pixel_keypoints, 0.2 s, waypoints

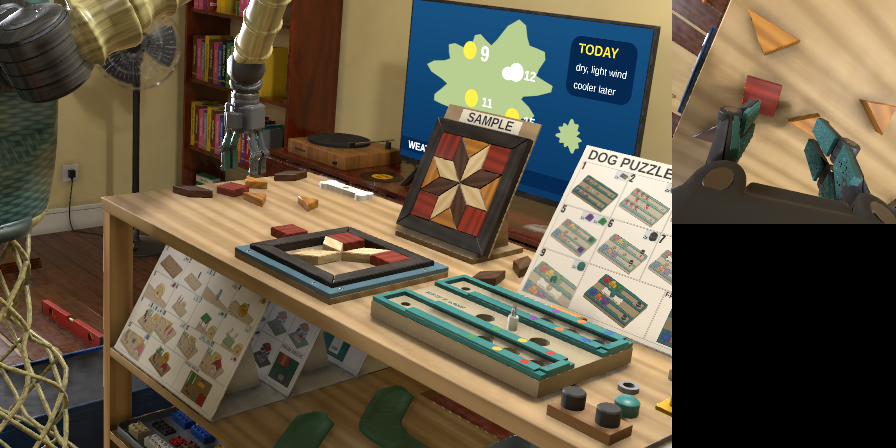R -216 -135 2215, -6 96 28, 84 20 -51, 70. Base. Camera 1486, 7 -96 -28

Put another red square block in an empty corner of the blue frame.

R402337513385407513415416514 B500500500
